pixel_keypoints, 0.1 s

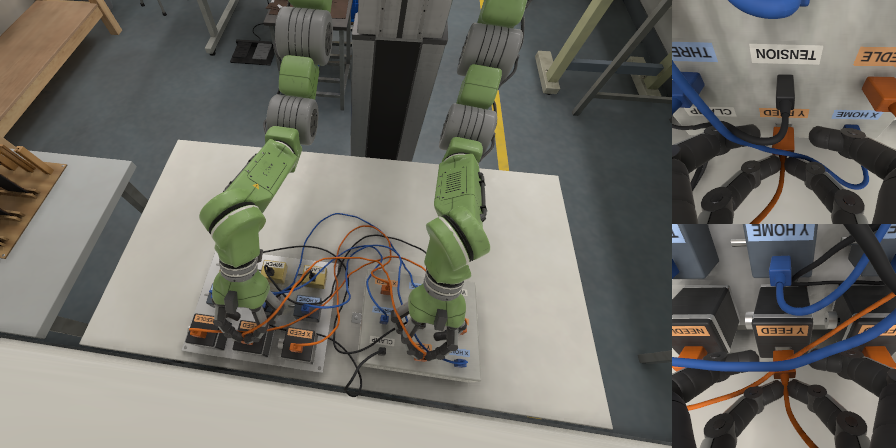R -173 203 618, -7 84 54, 99 13 -6, 36, tips 18 -26 131, 18 26 131, -18 9 145, -18 -7 144. L 167 232 608, -5 84 54, 99 11 -9, 36, tips 18 26 130, 18 -26 131, -18 -9 145, -18 8 145. Base. Camera 1580, -3 -46 -89

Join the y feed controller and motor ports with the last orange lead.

R404588510396653509424659508t500500500i500500500m500480490r500517492 L600615509599684509572678508t500500500i500500500m500521490r500481492 B500500500
